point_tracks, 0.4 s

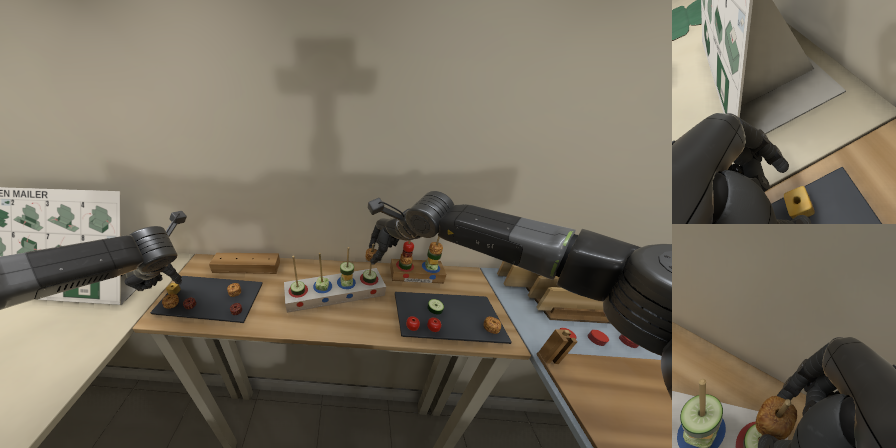R 97 77 670, -34 80 49, -4 -54 84, 18, tips 16 22 124, 15 66 125, 7 45 64, -10 42 58, -22 41 52. L -451 148 679, 6 62 79, 98 9 -15, 27, tips 15 -18 124, 15 -76 126, 6 -43 74, -10 -40 66, -21 -39 60. Base. Camera 548, 0 -84 -54
0: (392.4, 215.2, 0.611)
1: (373.1, 257.0, 0.654)
2: (370.8, 247.8, 0.686)
3: (0.016, 0.022, 0.124)
4: (0.015, 0.066, 0.125)
5: (0.007, 0.045, 0.064)
6: (-0.010, 0.042, 0.058)
7: (-0.022, 0.041, 0.052)
10: (136.0, 255.0, 0.585)
11: (174.2, 279.2, 0.676)
12: (158.8, 277.0, 0.683)
13: (0.015, -0.018, 0.124)
14: (0.015, -0.076, 0.126)
15: (0.006, -0.043, 0.074)
16: (-0.010, -0.040, 0.066)
17: (-0.021, -0.039, 0.060)
base: (0.000, 0.000, 0.000)

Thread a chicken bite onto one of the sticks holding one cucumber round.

0: (389.6, 233.6, 0.638)
1: (370.6, 270.5, 0.687)
2: (369.4, 264.8, 0.707)
3: (0.016, 0.029, 0.123)
4: (0.016, 0.058, 0.123)
6: (-0.010, 0.041, 0.058)
7: (-0.021, 0.041, 0.052)
10: (136.1, 255.0, 0.585)
11: (174.4, 279.2, 0.676)
12: (158.8, 277.0, 0.683)
